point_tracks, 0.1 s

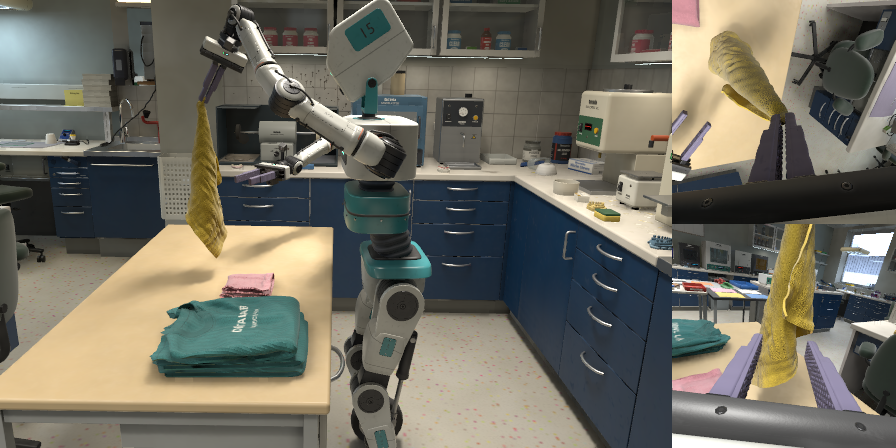R -310 -150 1887, -57 27 -78, -82 -17 54, 55. L -396 -380 1665, -49 80 35, -84 -32 -44, 5. Base. Camera 1442, 2 -96 -26
0: (267.3, 171.9, 1.980)
1: (252.0, 180.4, 1.867)
2: (236.0, 177.6, 1.907)
10: (219.8, 60.6, 1.623)
11: (199.4, 94.9, 1.660)
12: (207.3, 98.4, 1.671)
base: (0.000, 0.000, 0.000)

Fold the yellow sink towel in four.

0: (267.3, 171.8, 1.980)
1: (252.1, 180.5, 1.867)
2: (236.0, 177.7, 1.907)
10: (219.8, 60.5, 1.623)
11: (199.1, 94.7, 1.660)
12: (207.6, 98.4, 1.671)
